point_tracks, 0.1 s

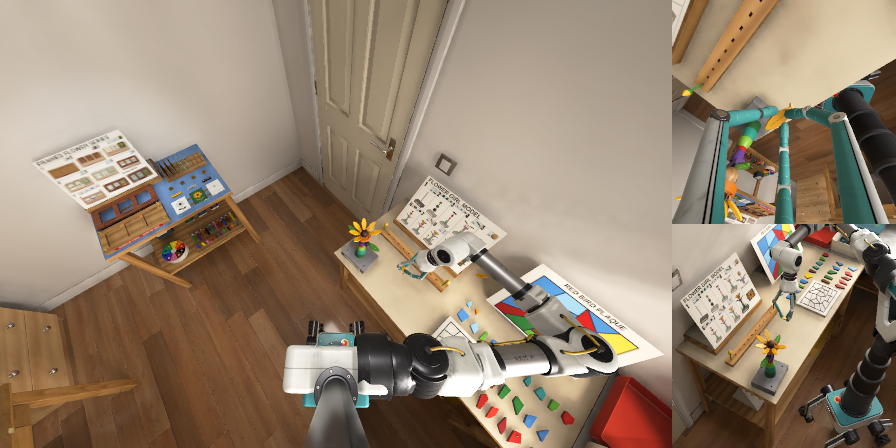R 299 196 973, -23 37 90, -52 73 -44, 15, tips 0 -17 199, 6 4 197, -15 9 199. Base. Camera 1154, -1 -49 -87
0: (419.4, 262.0, 0.866)
1: (405.3, 264.7, 0.981)
2: (402.2, 271.3, 0.966)
3: (0.000, -0.017, 0.199)
4: (0.006, 0.004, 0.197)
5: (-0.015, 0.009, 0.199)
base: (0.000, 0.000, 0.000)

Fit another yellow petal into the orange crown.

0: (409.7, 253.2, 0.854)
1: (396.0, 259.2, 0.965)
2: (396.1, 263.7, 0.956)
3: (0.000, -0.011, 0.197)
5: (-0.008, 0.001, 0.196)
